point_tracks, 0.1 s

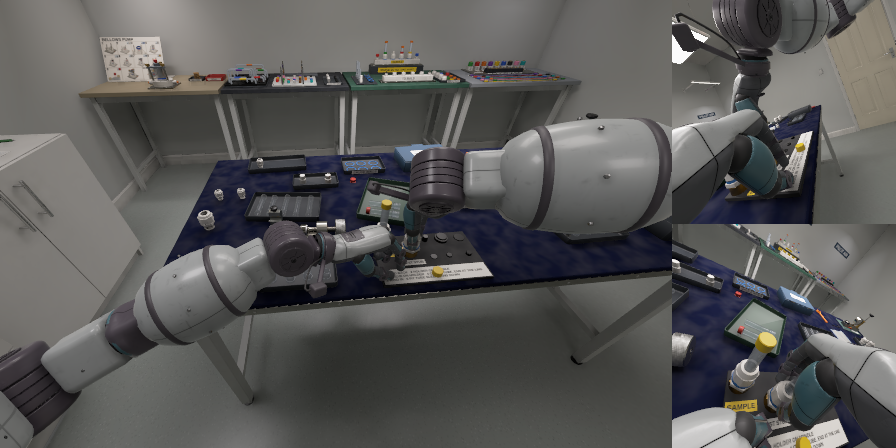R 185 31 632, 0 76 65, 42 -59 69, 28, tips 15 35 152, 35 81 154, 10 86 154. L 130 103 592, 58 58 58, -72 69 3, 0, tips 22 -44 153, 24 -73 155, 9 -54 93. Base. Head -1 40. Camera 496, 0 -76 -65
0: (421.9, 194.6, 0.555)
1: (408.8, 242.1, 0.616)
2: (413.2, 229.7, 0.649)
3: (0.015, 0.035, 0.152)
4: (0.035, 0.081, 0.154)
5: (0.010, 0.086, 0.154)
10: (365.3, 239.4, 0.523)
11: (389.0, 271.2, 0.592)
12: (395.4, 265.1, 0.591)
13: (0.022, -0.044, 0.153)
14: (0.024, -0.073, 0.155)
15: (0.009, -0.054, 0.093)
base: (0.000, 0.000, 0.000)
head: (-0.023, 0.703)

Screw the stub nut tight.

0: (422.9, 194.3, 0.556)
1: (410.4, 240.2, 0.620)
2: (413.8, 231.3, 0.645)
3: (0.014, 0.035, 0.152)
4: (0.035, 0.082, 0.154)
5: (0.009, 0.086, 0.154)
10: (365.4, 242.3, 0.529)
11: (385.5, 276.6, 0.598)
12: (398.2, 264.8, 0.598)
13: (0.018, -0.024, 0.156)
14: (0.024, -0.074, 0.155)
head: (-0.026, 0.704)
